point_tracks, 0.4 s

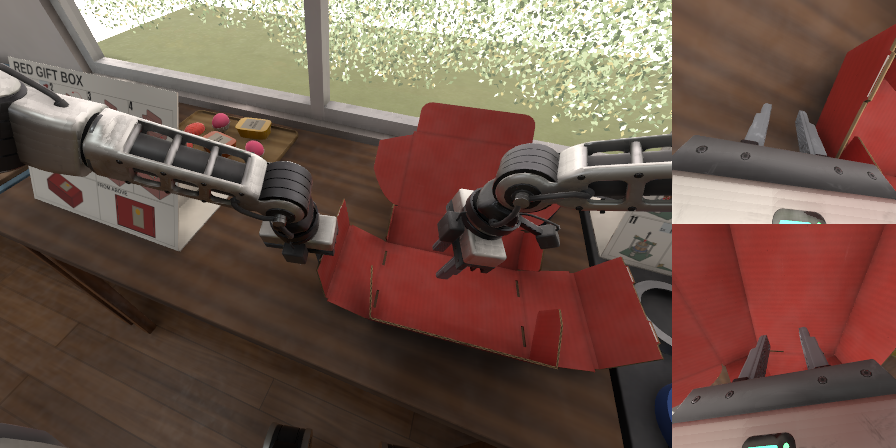R 182 60 510, -16 54 83, -7 83 -55, 42. L -49 57 548, 6 45 89, 98 12 -13, 35. Base. Head 8 50. Camera 501, 0 -65 -76
0: (481.5, 220.0, 0.410)
1: (439.4, 242.7, 0.527)
2: (444.0, 275.0, 0.493)
10: (296.7, 224.5, 0.442)
11: (322.9, 255.9, 0.545)
12: (293.6, 251.8, 0.552)
base: (0.000, 0.000, 0.000)
head: (0.146, 0.864)

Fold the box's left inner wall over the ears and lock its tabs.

0: (484.1, 215.9, 0.404)
1: (440.9, 239.8, 0.520)
2: (445.7, 272.5, 0.486)
10: (291.2, 243.0, 0.445)
11: (316.9, 260.3, 0.556)
12: (293.4, 256.7, 0.561)
